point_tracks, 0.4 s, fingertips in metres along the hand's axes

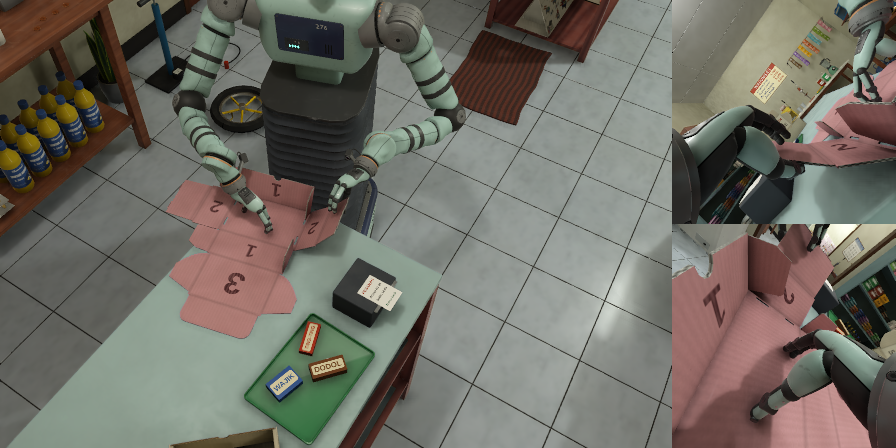R -215 -12 1706, 0 61 79, 76 52 -40, 81, tips 14 -10 104, 18 87 105, 3 86 103. L 1 -43 1627, -35 90 25, 44 -8 90, 36, tips 12 -15 105, 17 -63 105, 3 -63 105. Base. Camera 2180, 2 -59 -80
0: (251.0, 189.8, 1.610)
1: (242.7, 209.1, 1.726)
2: (268.9, 228.3, 1.686)
3 thumb: (0.014, -0.010, 0.104)
4 index: (0.018, 0.087, 0.105)
5 middle: (0.003, 0.086, 0.103)
10: (352.1, 163.4, 1.597)
11: (340.1, 205.9, 1.652)
12: (330.7, 207.1, 1.602)
13 thumb: (0.012, -0.015, 0.105)
14 index: (0.017, -0.063, 0.105)
15 middle: (0.003, -0.063, 0.105)
base: (0.000, 0.000, 0.000)

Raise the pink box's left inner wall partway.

0: (251.7, 193.3, 1.618)
1: (242.7, 211.2, 1.734)
2: (269.1, 230.9, 1.696)
3 thumb: (0.013, -0.008, 0.104)
5 middle: (0.004, 0.087, 0.105)
10: (336.0, 158.9, 1.576)
11: (321.4, 198.1, 1.643)
12: (308.3, 198.4, 1.600)
13 thumb: (0.014, -0.017, 0.105)
